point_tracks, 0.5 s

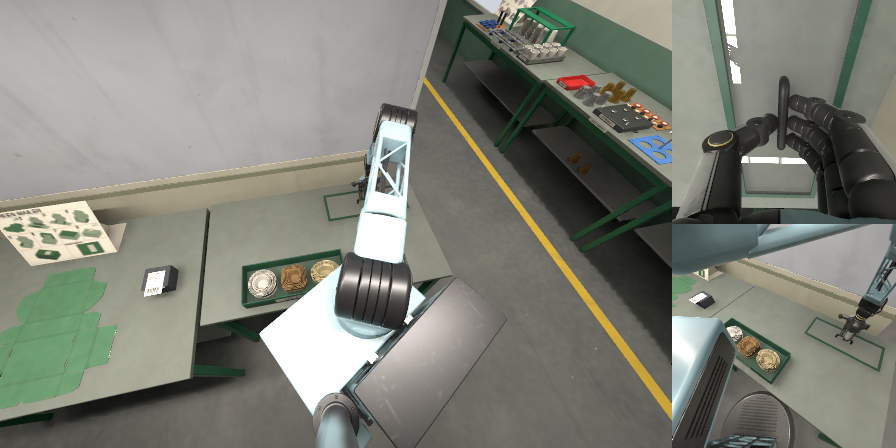R 181 -159 1439, -1 53 85, -19 -83 52, 10, tips 0 -19 175, 30 14 178, 0 14 178, -30 14 178. Base. Camera 1184, 0 -53 -85
0: (368.2, 182.4, 1.337)
1: (366.4, 197.9, 1.432)
2: (365.1, 194.0, 1.447)
3: (0.000, -0.019, 0.175)
4: (0.030, 0.014, 0.178)
5: (0.000, 0.014, 0.178)
6: (-0.030, 0.014, 0.178)
base: (0.000, 0.000, 0.000)

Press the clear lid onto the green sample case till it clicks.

0: (369.0, 178.0, 1.308)
1: (366.8, 193.6, 1.405)
2: (365.9, 190.9, 1.415)
3: (0.000, 0.009, 0.162)
4: (0.030, -0.002, 0.171)
5: (0.000, -0.002, 0.171)
6: (-0.030, -0.002, 0.171)
